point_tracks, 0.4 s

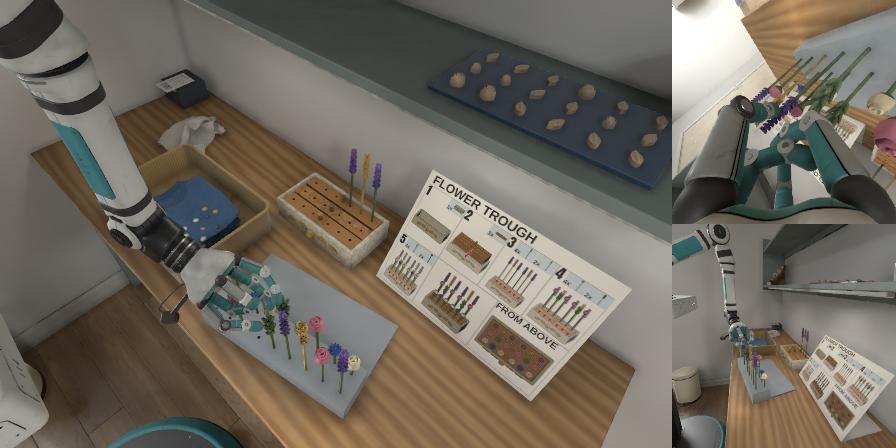R -125 152 685, 77 62 15, 43 -68 59, 39, tips 0 -22 147, -10 3 116, 18 24 146, -18 25 147, 20 7 91. Base. Camera 847, 2 -65 -76
0: (204.0, 269.9, 0.667)
1: (252.1, 326.4, 0.667)
2: (270.7, 298.2, 0.702)
3: (0.000, -0.022, 0.147)
4: (-0.010, 0.003, 0.116)
5: (0.018, 0.024, 0.146)
6: (-0.018, 0.025, 0.147)
7: (0.020, 0.007, 0.091)
base: (0.000, 0.000, 0.000)

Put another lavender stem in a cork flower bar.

0: (215.7, 274.7, 0.661)
1: (263.7, 332.3, 0.660)
2: (282.2, 303.6, 0.696)
3: (0.000, -0.023, 0.148)
4: (-0.013, 0.004, 0.112)
5: (0.018, 0.024, 0.147)
6: (-0.018, 0.024, 0.147)
7: (0.020, 0.007, 0.094)
